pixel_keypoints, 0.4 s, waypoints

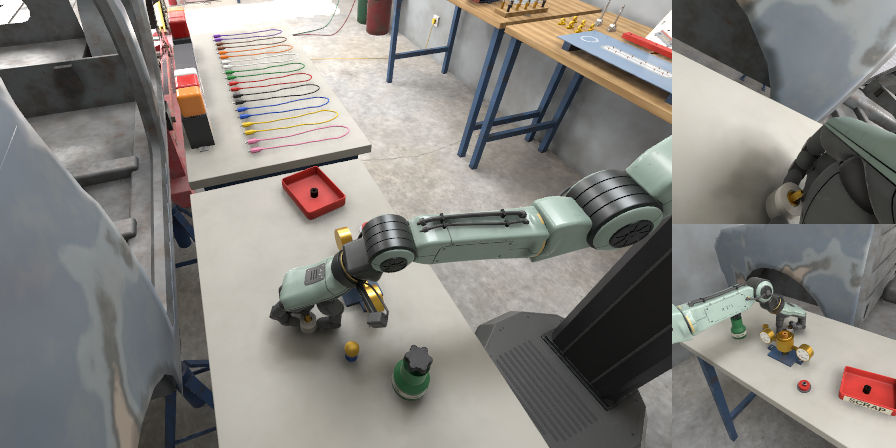R -56 191 698, -4 68 73, -100 -7 0, 17, tips 22 28 129, 23 76 131, 7 53 89, -13 49 80. Camera 642, 0 -69 -73

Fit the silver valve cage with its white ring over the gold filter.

R469597500476648500465647500t501512497i501491496m501500496r500500495
